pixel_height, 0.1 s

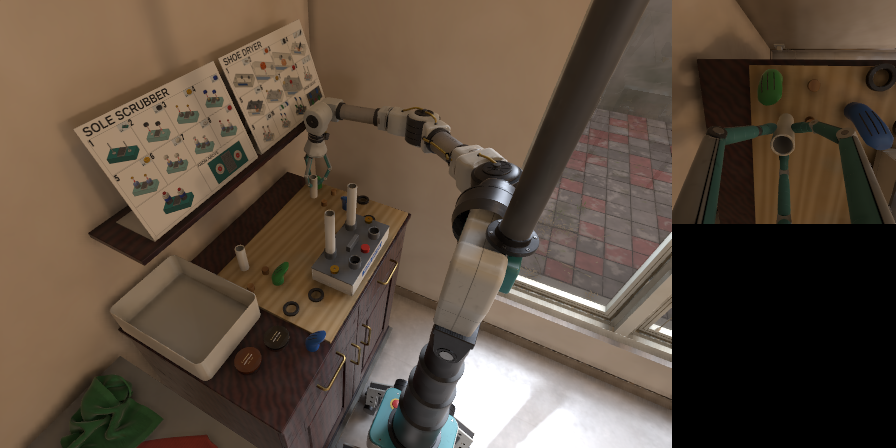R -90 912 1184, -9 99 5, 54 9 -84, 25, tips 0 -18 198, 16 9 198, -18 10 198. Base. Camera 1019, 0 69 72, 100 0 0

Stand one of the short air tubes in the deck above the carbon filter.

R321177145499500501497t500527490i466480484m535479483 B500500500
